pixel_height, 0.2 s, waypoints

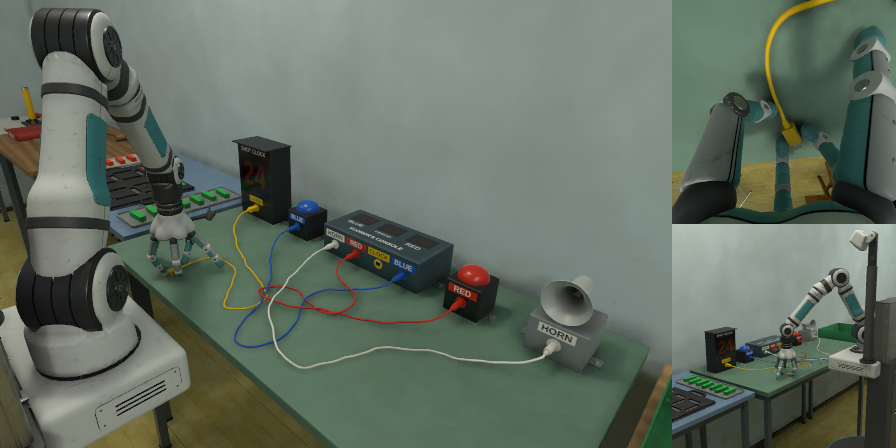R -395 568 995, 0 100 0, -31 0 -95, 42, tips 0 -27 145, 103 -34 137, 19 23 146, -19 22 145, -102 -33 138. Base. Camera 582, 1 41 91, 100 -2 0

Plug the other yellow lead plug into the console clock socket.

R177264014500500500508t500494501i508497493m501504500r499504501l491497493 B500500500
